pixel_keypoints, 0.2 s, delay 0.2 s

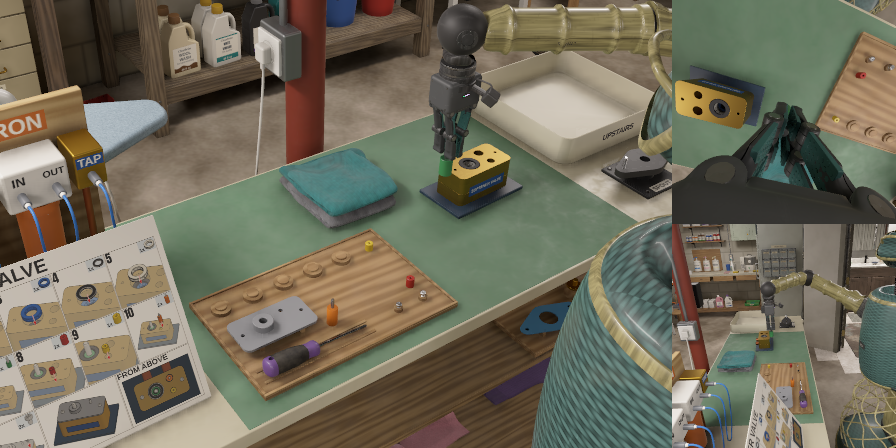R 209 -146 1614, -3 80 59, -79 35 -50, 4. Base. Camera 1043, 3 -80 -60

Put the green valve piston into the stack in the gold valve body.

R638270551635351549628355551 B500500500
